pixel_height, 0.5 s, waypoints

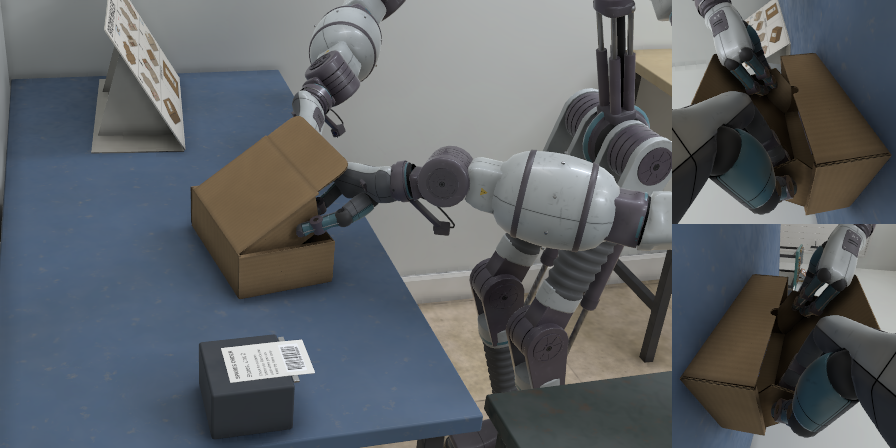R -97 768 1568, -81 47 -35, 34 -12 -93, 0, tips 20 40 152, 26 57 153, 6 59 152. L -11 766 1381, -81 47 -36, 46 12 -88, 0, tips 20 -39 152, 28 -56 153, 7 -57 152. Base. Camera 877, 3 49 87, 100 -6 0

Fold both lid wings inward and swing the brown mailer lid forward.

R256170105500500500500t501505499i501497499m500499500 L300222106500500499500t504479494i501512494m500502499 B500500500
